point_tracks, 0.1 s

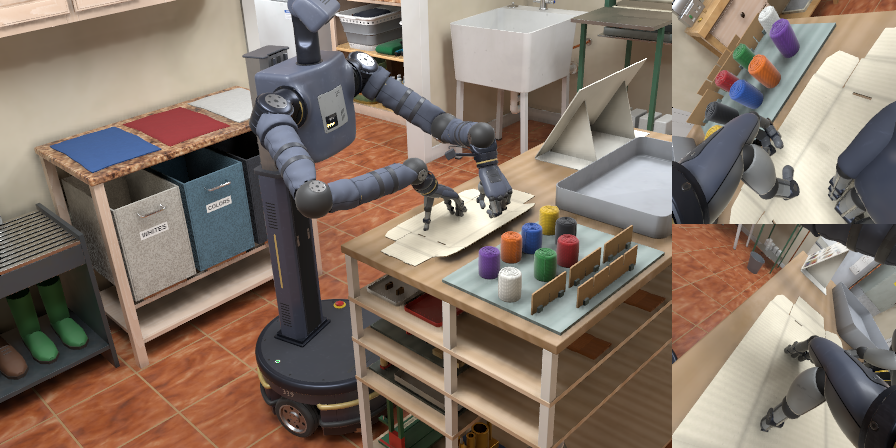R 301 -15 2088, 12 88 47, 76 -39 53, 96, tips 14 -13 123, 21 105 124, 3 107 125, -13 106 122, -28 105 102. L 424 -25 2022, 4 79 61, -31 -57 76, 17, tips 17 -19 106, 20 -58 99, 6 -44 74, -10 -40 67, -22 -39 60. Base. Camera 973, -9 -89 -45
0: (437.2, 180.3, 2.032)
1: (425.6, 225.7, 2.058)
2: (452.9, 210.3, 2.119)
3: (0.014, -0.013, 0.123)
4: (0.021, 0.105, 0.124)
5: (0.003, 0.107, 0.125)
6: (-0.013, 0.106, 0.122)
7: (-0.028, 0.105, 0.102)
10: (491.0, 178.2, 1.949)
11: (483.7, 210.2, 2.037)
12: (490.1, 217.7, 2.008)
13: (0.017, -0.019, 0.106)
14: (0.020, -0.058, 0.099)
15: (0.006, -0.044, 0.074)
16: (-0.010, -0.040, 0.067)
17: (-0.022, -0.039, 0.060)
base: (0.000, 0.000, 0.000)

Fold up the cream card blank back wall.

0: (439.3, 189.8, 2.035)
1: (427.2, 234.3, 2.060)
2: (453.2, 220.8, 2.118)
3: (0.006, -0.004, 0.124)
5: (-0.003, 0.099, 0.128)
10: (491.1, 177.4, 1.950)
11: (483.2, 208.8, 2.039)
12: (490.1, 217.2, 2.008)
14: (0.018, -0.071, 0.106)
15: (0.006, -0.044, 0.075)
17: (-0.021, -0.039, 0.060)
